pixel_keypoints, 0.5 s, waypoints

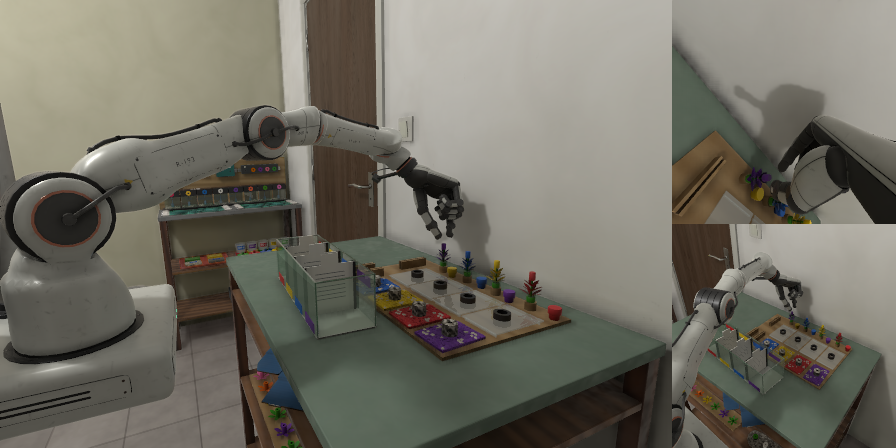R 301 21 1036, 19 96 -21, 92 -11 37, 6, tips 22 47 176, 22 86 178, 9 62 105, -14 57 94, -30 55 85. Base. Camera 353, -4 -98 -19

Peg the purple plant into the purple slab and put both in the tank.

R595467504t500500501i500500500m500500499r500500500l501500500
